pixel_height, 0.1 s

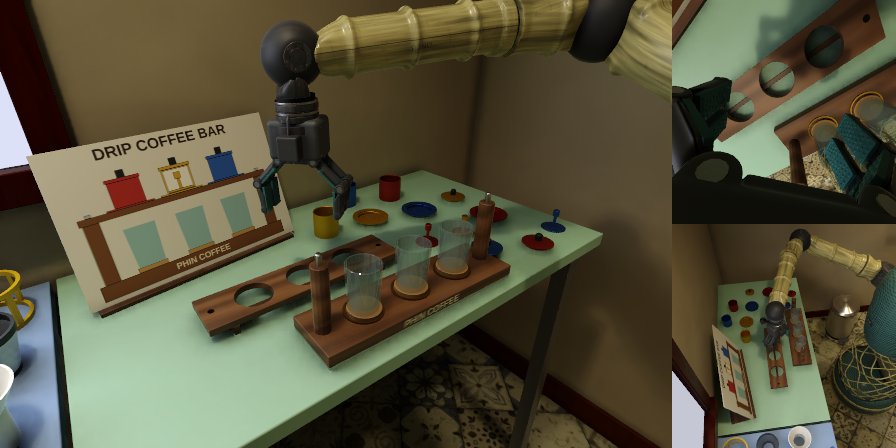R -59 271 594, 1 100 -1, 96 -1 -28, 108. Camera 433, -2 45 89, 100 3 0

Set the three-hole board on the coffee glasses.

R301231115501548500500
